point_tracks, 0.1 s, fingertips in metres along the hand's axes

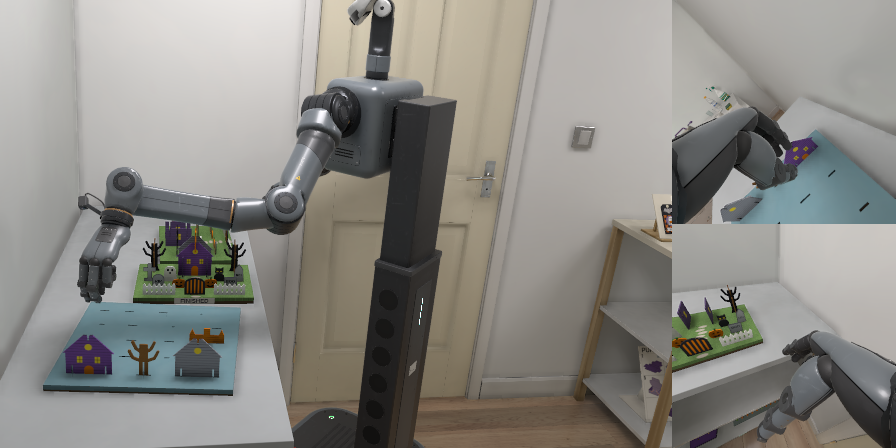R -200 -43 2242, -26 94 -21, -86 -13 49, 96, tips 17 -13 122, 29 106 123, 6 107 125, -18 107 121. L -482 136 1353, -10 95 29, 8 -28 96, 22, tips 17 -28 124, 25 -66 125, 6 -66 125, -13 -40 67. Base. Camera 764, 9 -94 -32
0: (285.1, 176.7, 2.267)
1: (289.5, 212.2, 2.214)
2: (261.0, 207.9, 2.270)
3 thumb: (0.017, -0.013, 0.122)
4 index: (0.029, 0.106, 0.123)
5 middle: (0.006, 0.107, 0.125)
6 ring: (-0.018, 0.107, 0.121)
10: (95.3, 234.1, 1.319)
11: (99.8, 286.8, 1.373)
12: (91.2, 294.6, 1.333)
13 thumb: (0.017, -0.028, 0.124)
14 index: (0.025, -0.066, 0.125)
15 middle: (0.006, -0.066, 0.125)
16 ring: (-0.013, -0.040, 0.067)
base: (0.000, 0.000, 0.000)

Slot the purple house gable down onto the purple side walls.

0: (285.1, 176.7, 2.267)
1: (289.5, 212.3, 2.214)
2: (261.0, 207.9, 2.271)
10: (88.0, 249.5, 1.285)
11: (92.0, 303.0, 1.338)
12: (85.4, 311.6, 1.299)
